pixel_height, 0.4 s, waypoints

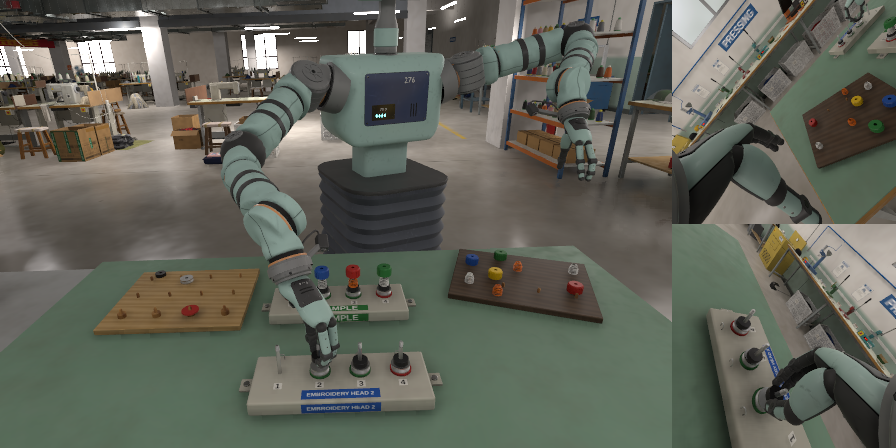R -38 397 483, -1 100 0, 51 1 -86, 16, tips 13 24 104, 20 52 105, 5 52 105. L 521 251 897, 0 100 0, -1 0 100, 81, tips 13 10 103, 18 -89 104, 3 -90 105. Base. Camera 457, -1 37 93, 100 3 0

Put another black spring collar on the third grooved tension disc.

R318358048500500500485t500513497i499494498m500494498 L571169206 B500500500
